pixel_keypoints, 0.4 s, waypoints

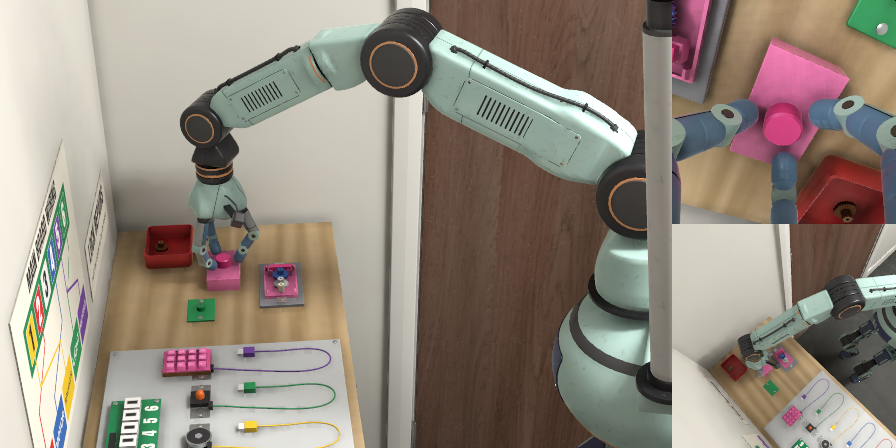R -190 51 1866, 2 85 52, -100 -1 5, 38, tips 0 -27 146, 23 13 146, -23 14 147. Base. Camera 1050, -1 -86 -52

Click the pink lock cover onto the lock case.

R380456502402548502371549502t500504500i497499500m504498500 B500500500
